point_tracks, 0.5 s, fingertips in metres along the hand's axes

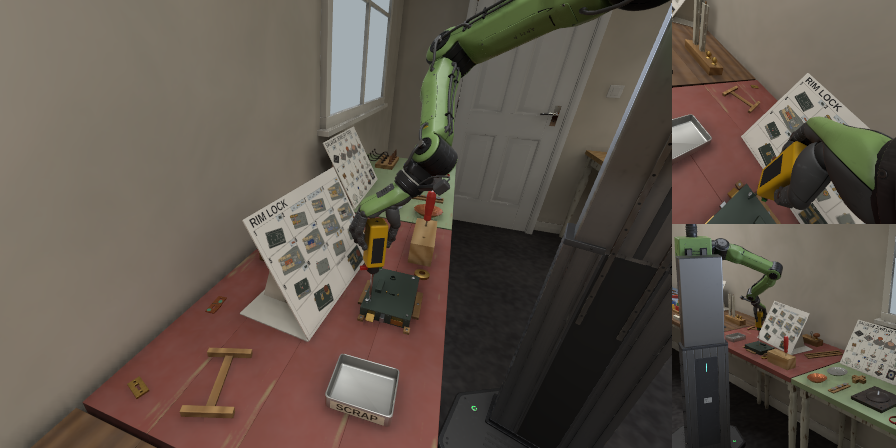R 86 44 698, -2 90 44, -100 -3 1, 36, tips 8 20 124, 21 69 125, 4 73 125, -13 68 123. Base. Camera 550, 3 -89 -45
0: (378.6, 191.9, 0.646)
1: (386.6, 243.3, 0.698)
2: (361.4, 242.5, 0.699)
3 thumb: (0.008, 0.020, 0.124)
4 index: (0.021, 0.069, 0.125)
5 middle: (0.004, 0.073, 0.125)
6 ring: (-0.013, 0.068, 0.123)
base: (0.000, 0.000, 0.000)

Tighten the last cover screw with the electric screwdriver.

0: (376.4, 193.4, 0.647)
1: (381.0, 244.5, 0.700)
2: (362.4, 243.8, 0.700)
3 thumb: (0.014, 0.054, 0.114)
4 index: (0.020, 0.051, 0.119)
5 middle: (0.004, 0.058, 0.120)
6 ring: (-0.012, 0.067, 0.123)
